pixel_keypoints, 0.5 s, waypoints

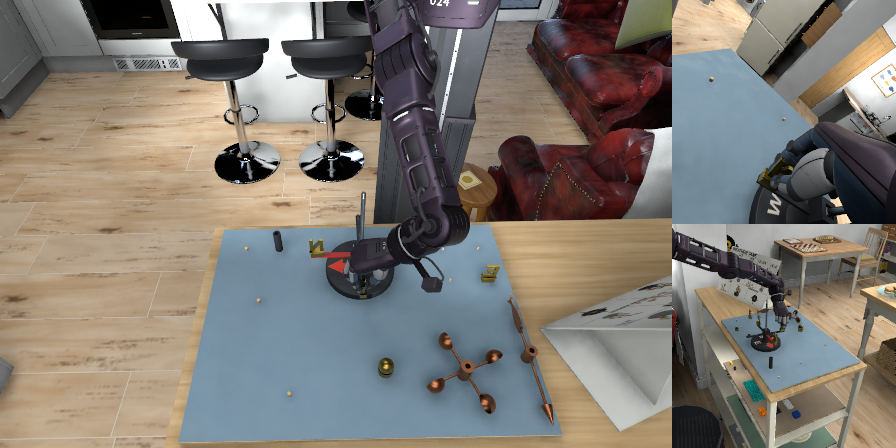R 50 109 753, -5 62 79, -99 -11 2, 0, tips 12 35 104, 21 45 105, 5 47 104, -8 35 47, -18 35 43. Base. Camera 721, -1 -67 -74

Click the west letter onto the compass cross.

R535518495532583490521581491t503517493i498491496m499492496r500499500l500500500
